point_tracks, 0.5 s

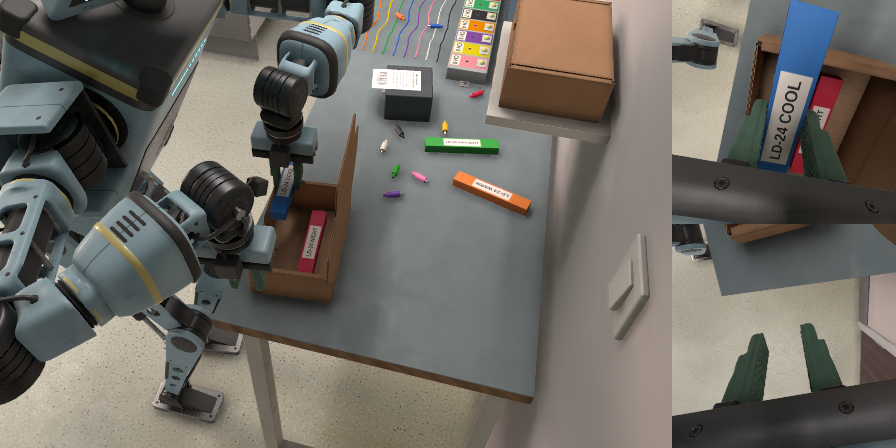R -136 87 961, 7 59 81, 98 9 -15, 30. L -92 -83 1192, -1 65 76, 98 14 -11, 29. Base. Camera 1760, 0 -66 -75
0: (230.5, 235.0, 0.864)
1: (230.9, 278.0, 0.964)
2: (262.1, 281.4, 0.957)
10: (283.0, 131.4, 1.101)
11: (299.2, 181.1, 1.190)
12: (273.9, 177.7, 1.195)
base: (0.000, 0.000, 0.000)

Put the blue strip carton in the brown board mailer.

0: (230.4, 235.0, 0.863)
1: (230.9, 277.9, 0.964)
2: (262.1, 281.3, 0.957)
10: (279.6, 157.9, 1.067)
11: (295.5, 207.2, 1.155)
12: (271.6, 204.0, 1.160)
